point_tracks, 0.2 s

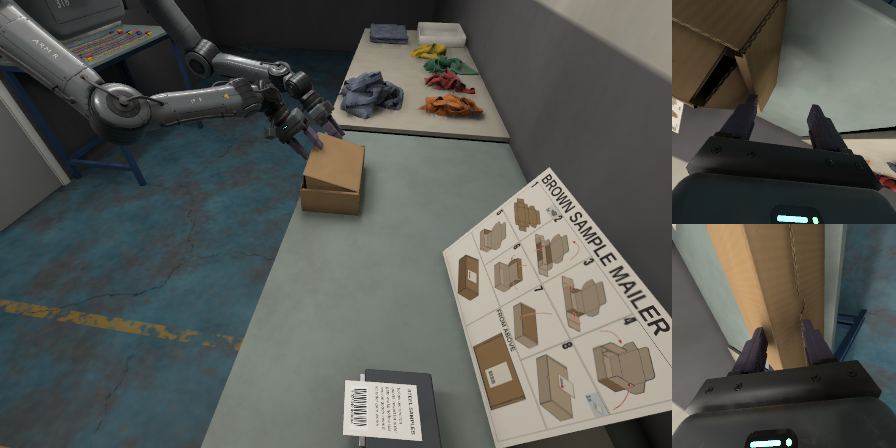R -73 -229 977, 64 61 47, -76 40 51, 50. L 10 -303 1095, 64 72 26, 13 -44 89, 71. Base. Camera 1394, 0 -73 -69
0: (283.6, 119.0, 0.921)
1: (319.7, 142.7, 0.958)
2: (303.3, 154.6, 0.995)
10: (315.2, 106.8, 1.063)
11: (339.4, 132.8, 1.135)
12: (336.3, 137.8, 1.054)
base: (0.000, 0.000, 0.000)

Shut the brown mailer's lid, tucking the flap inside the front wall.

0: (281.8, 125.6, 0.935)
1: (317.4, 148.9, 0.973)
2: (301.3, 160.2, 1.009)
10: (314.6, 109.0, 1.066)
11: (338.6, 134.7, 1.140)
12: (335.6, 140.4, 1.060)
